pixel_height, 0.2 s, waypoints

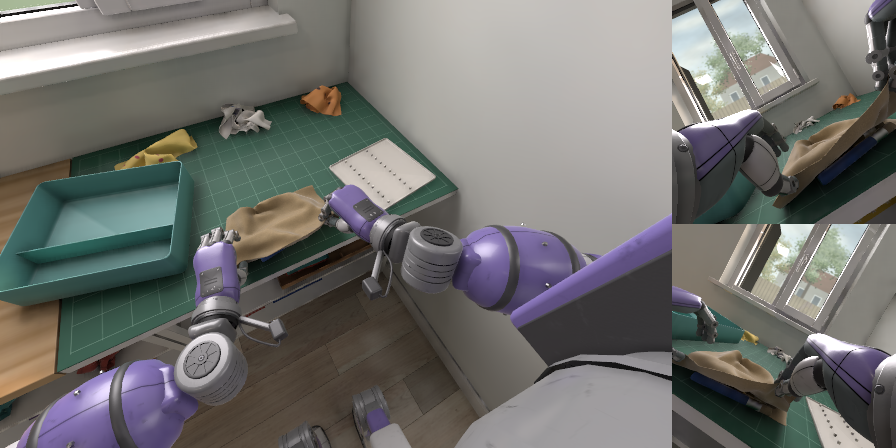R -18 412 288, -43 82 38, -47 -56 68, 0, tips 15 43 126, 21 51 126, 5 50 127, -12 47 122. L -191 447 230, -11 76 64, 29 64 -71, 40, tips 15 -19 124, 21 -74 125, 4 -75 126, -13 -75 122. Base. Head -23 56. Camera 499, 0 83 55, 100 0 0

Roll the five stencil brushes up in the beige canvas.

R326217086t504538481i497477489m500486492r500500500 L238253047499500500500t500500500i500500501r500500500 B500500500
